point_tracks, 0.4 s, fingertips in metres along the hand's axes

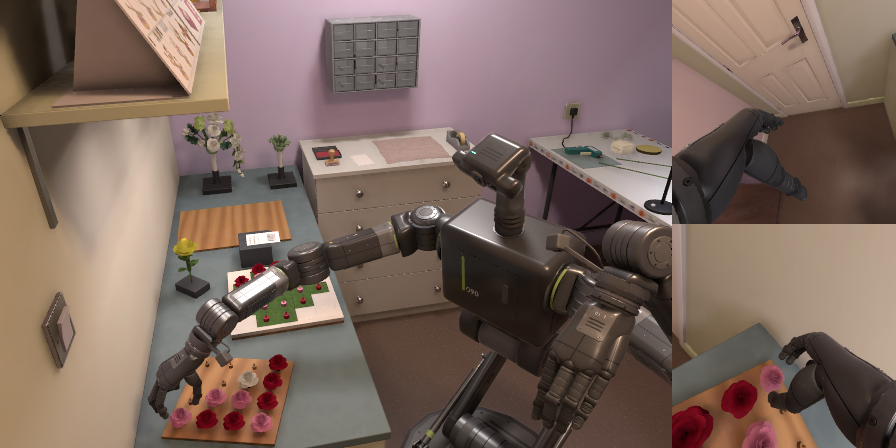R -352 408 1163, -4 89 45, -87 19 -45, 53, tips 15 12 124, 24 81 125, 6 81 125, -10 40 66, -22 39 59. L 316 233 718, 3 88 48, 74 -33 58, 96, tips 15 12 123, 21 -106 124, 4 -106 125, -13 -107 122, -28 -104 102. Base. Camera 973, -3 -88 -48
0: (173.2, 363.2, 1.110)
1: (194.9, 398.9, 1.180)
2: (162.1, 410.2, 1.147)
3 thumb: (0.015, 0.012, 0.124)
4 index: (0.024, 0.081, 0.125)
5 middle: (0.006, 0.081, 0.125)
6 ring: (-0.010, 0.040, 0.066)
7 little: (-0.022, 0.039, 0.059)
10: (579.8, 322.5, 0.661)
11: (582.1, 369.7, 0.752)
12: (541.1, 413.3, 0.684)
13 thumb: (0.015, 0.012, 0.123)
14 index: (0.021, -0.106, 0.124)
15 middle: (0.004, -0.106, 0.125)
16 ring: (-0.013, -0.107, 0.122)
17 little: (-0.028, -0.104, 0.102)
base: (0.000, 0.000, 0.000)

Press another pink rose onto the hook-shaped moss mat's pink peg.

0: (180.6, 369.5, 1.128)
1: (196.3, 407.4, 1.193)
2: (163.7, 416.3, 1.157)
5 middle: (0.006, 0.080, 0.125)
7 little: (-0.021, 0.039, 0.059)
10: (579.6, 322.1, 0.661)
11: (581.9, 369.4, 0.752)
12: (540.9, 413.0, 0.685)
